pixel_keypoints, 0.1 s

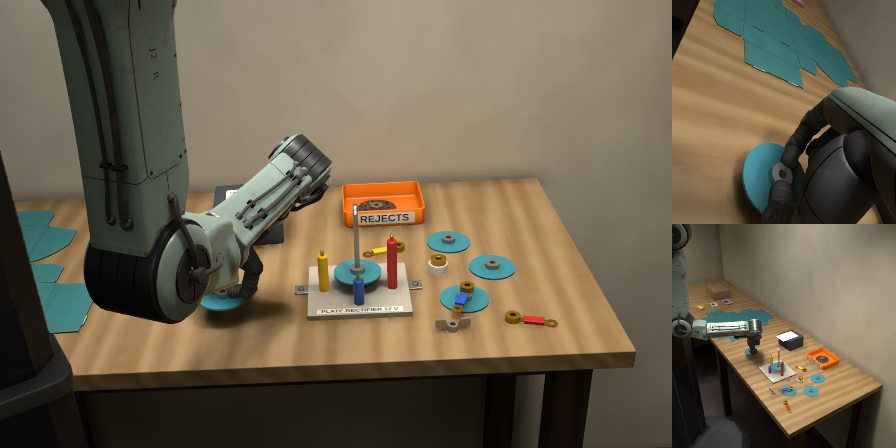R -171 106 1185, -1 87 49, -91 -21 36, 7, tips 23 37 129, 25 73 131, 8 53 77, -14 50 69. Base. Camera 1528, -5 -88 -47

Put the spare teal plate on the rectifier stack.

R402462493411569494400565493t502523488i503478487m500500499r500501498 B500500500
